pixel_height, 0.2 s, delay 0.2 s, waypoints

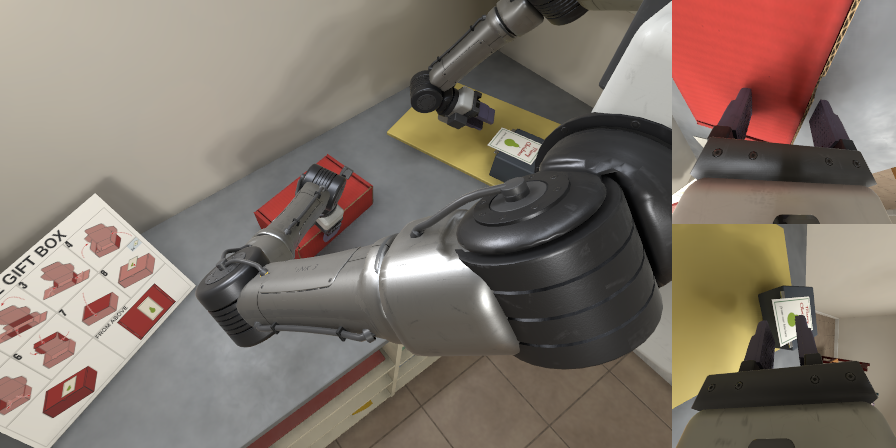R 306 747 784, 86 50 -6, 44 -82 -37, 29. L -109 802 536, -17 97 18, 68 25 -69, 72. Base. Camera 880, -7 83 55, 100 8 0

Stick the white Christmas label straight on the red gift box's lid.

R494135098500500500497 L317221078500500500500 B499500500
